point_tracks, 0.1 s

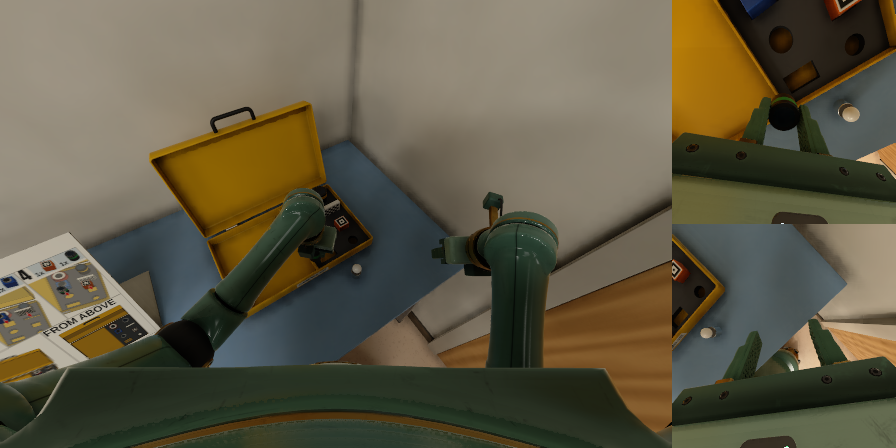R 252 64 550, 0 17 99, 100 -1 0, 59. L -55 69 651, 2 43 90, 98 17 -11, 33. Base. Head 0 56. Camera 676, 0 -56 -83
0: (482.3, 248.6, 0.432)
1: (432.7, 252.7, 0.550)
2: (469.1, 252.2, 0.550)
10: (308.1, 231.4, 0.542)
11: (323.6, 251.8, 0.648)
12: (303.8, 248.1, 0.654)
base: (0.000, 0.000, 0.000)
head: (0.001, 0.976)

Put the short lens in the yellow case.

0: (482.4, 248.5, 0.432)
1: (432.8, 252.7, 0.550)
2: (469.1, 252.2, 0.550)
10: (311.1, 212.3, 0.571)
11: (322.6, 232.6, 0.680)
12: (306.8, 232.0, 0.680)
